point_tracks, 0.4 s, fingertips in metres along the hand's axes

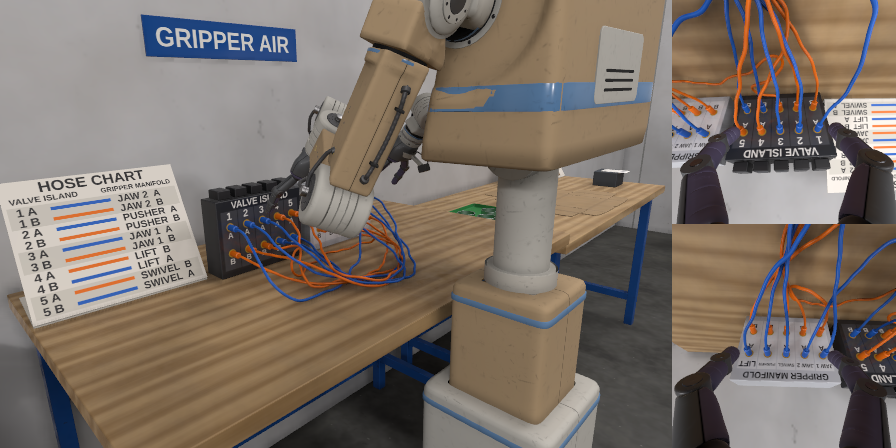R 120 -109 1232, -41 65 64, -72 20 -66, 104, tips 0 -61 146, 0 60 147. L -97 -46 1032, -41 66 64, -72 20 -66, 104, tips 0 61 146, 0 -60 147. Base. Camera 416, -3 -96 -27
0: (402.6, 148.0, 1.155)
1: (394.8, 178.9, 1.273)
2: (364.3, 185.6, 1.191)
3 thumb: (0.000, -0.061, 0.146)
4 index: (0.000, 0.060, 0.147)
10: (311.8, 162.4, 0.956)
11: (269.0, 207.0, 0.991)
12: (312.6, 197.7, 1.074)
13 thumb: (0.000, 0.061, 0.146)
14 index: (0.000, -0.060, 0.147)
base: (0.000, 0.000, 0.000)

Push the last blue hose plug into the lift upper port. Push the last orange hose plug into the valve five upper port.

done
